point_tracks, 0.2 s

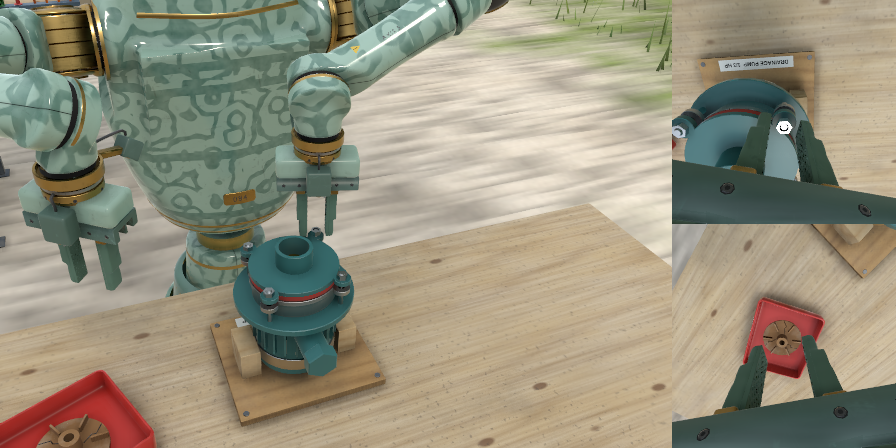R -286 59 723, -4 81 59, 96 19 -19, 36. L -29 3 883, -4 82 57, 100 -2 9, 26. Base. Camera 720, 4 -81 -58
0: (73.2, 187.8, 0.653)
1: (73.5, 268.2, 0.728)
2: (115.3, 277.6, 0.718)
10: (316.5, 151.5, 0.815)
11: (330.8, 224.4, 0.885)
12: (299.1, 225.1, 0.881)
base: (0.000, 0.000, 0.000)

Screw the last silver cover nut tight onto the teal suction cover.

0: (73.1, 187.6, 0.653)
1: (73.5, 268.1, 0.728)
2: (115.3, 277.5, 0.718)
10: (316.3, 151.0, 0.815)
11: (328.0, 219.7, 0.894)
12: (301.0, 228.8, 0.873)
